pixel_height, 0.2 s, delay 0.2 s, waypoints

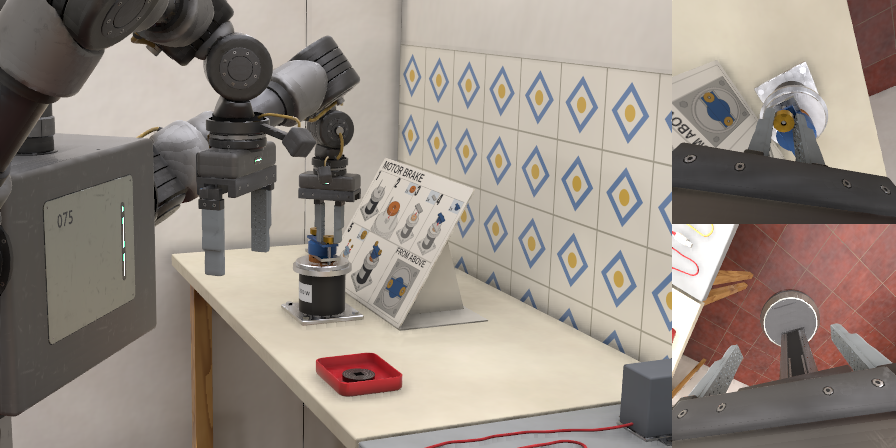R -106 286 1191, 0 100 0, -34 0 -94, 110. L -7 454 2038, 0 100 0, -94 0 33, 24. Camera 621, 0 21 98, 100 -1 0

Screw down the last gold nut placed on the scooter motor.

R237251336500499500500 L328235167500486500507
